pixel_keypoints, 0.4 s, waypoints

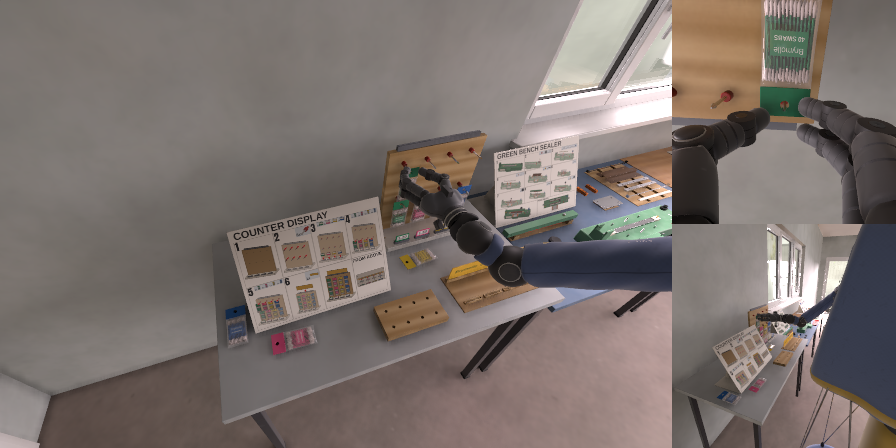R 228 -141 865, -33 -66 68, -94 23 -23, 28, tips 0 -26 176, 15 24 178, -15 25 177. Base. Camera 1595, 0 -71 -70

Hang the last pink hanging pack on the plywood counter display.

R599459508582420507571424509t500501500i500499500m500498500 B500500500
